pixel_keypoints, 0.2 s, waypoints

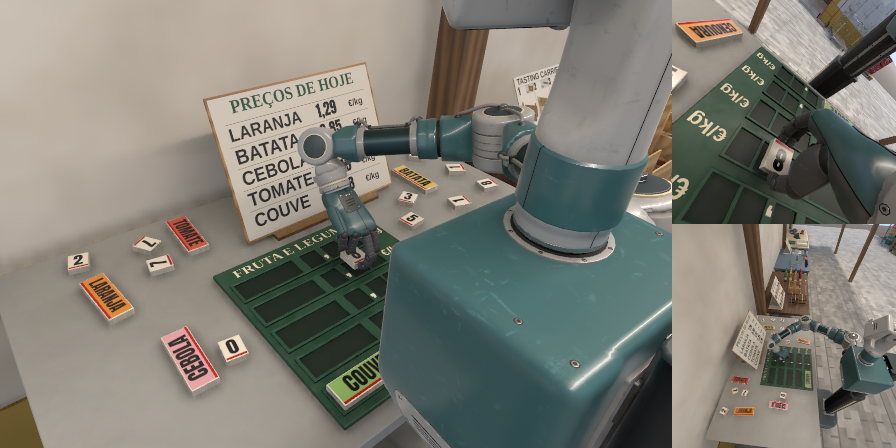R 39 59 968, -4 81 58, 61 48 -63, 41, tips 15 18 124, 23 74 125, 6 74 125, -10 42 56, -22 42 51. Base. Camera 1536, 3 -82 -58

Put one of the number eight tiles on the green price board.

R524468501512535497527552507t501514498i499493499m499494499r500500500l500500500
